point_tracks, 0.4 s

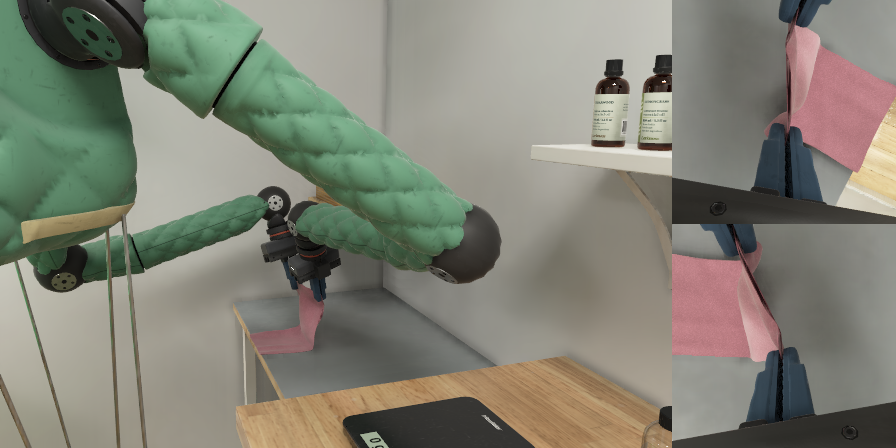R -39 167 1415, 11 84 54, 84 -37 40, 2. L -99 150 1497, 27 96 5, -86 27 -43, 2. Base. Camera 1360, 0 -98 -18
0: (312.1, 252.5, 1.350)
1: (314.7, 295.5, 1.410)
2: (322.6, 291.6, 1.419)
10: (282.0, 236.9, 1.490)
11: (291.4, 284.4, 1.492)
12: (299.3, 281.6, 1.501)
base: (0.000, 0.000, 0.000)

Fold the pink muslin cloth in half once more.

0: (314.0, 253.9, 1.351)
1: (318.7, 295.8, 1.414)
2: (325.6, 291.8, 1.422)
10: (284.0, 236.4, 1.492)
11: (293.0, 284.0, 1.493)
12: (300.9, 281.2, 1.503)
